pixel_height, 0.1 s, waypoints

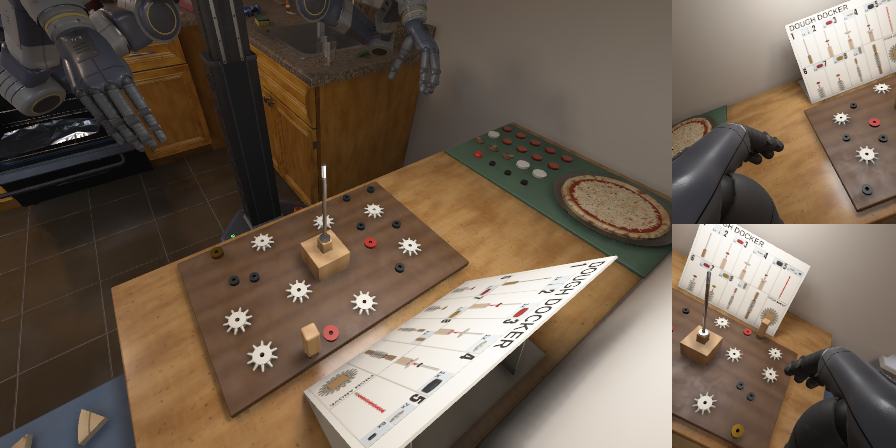R -312 254 477, 19 98 12, 53 0 -85, 96, tips 15 -12 123, 21 106 124, 4 106 125, -13 107 122, -28 104 102. L 191 307 808, -24 94 -24, -59 5 81, 96, tips 15 12 123, 21 -106 124, 4 -106 125, -13 -107 122, -28 -104 102. Base. Camera 584, 1 72 69, 100 -2 0

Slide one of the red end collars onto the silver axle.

R148126309510500484500 L405069300500506508500 B500500500
